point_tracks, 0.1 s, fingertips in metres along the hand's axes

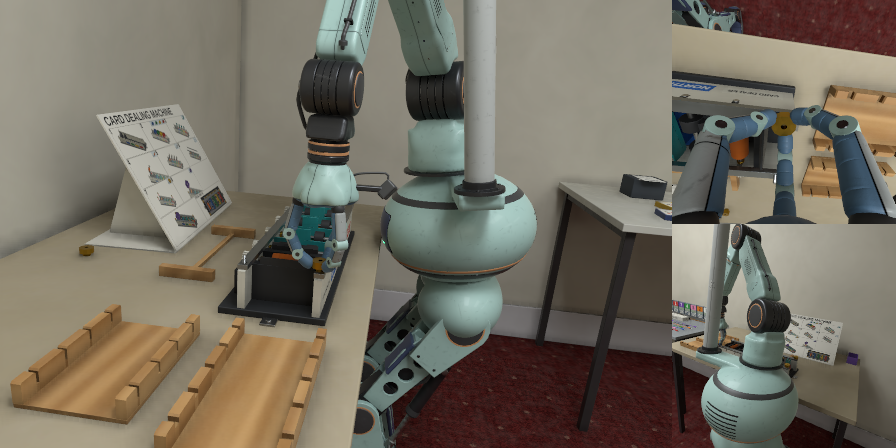R -22 54 766, -7 96 28, -50 21 -84, 19, tips 0 -18 145, 16 7 145, -15 10 145. Base. Camera 368, 7 -96 -28
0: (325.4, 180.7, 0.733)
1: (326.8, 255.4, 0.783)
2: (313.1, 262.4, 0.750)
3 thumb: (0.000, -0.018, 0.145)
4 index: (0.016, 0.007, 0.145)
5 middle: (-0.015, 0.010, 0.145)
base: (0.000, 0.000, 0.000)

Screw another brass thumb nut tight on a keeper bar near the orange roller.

0: (324.5, 179.1, 0.733)
1: (325.5, 256.4, 0.773)
2: (311.7, 258.5, 0.759)
3 thumb: (0.000, -0.003, 0.138)
4 index: (-0.006, 0.000, 0.132)
5 middle: (0.005, -0.004, 0.132)
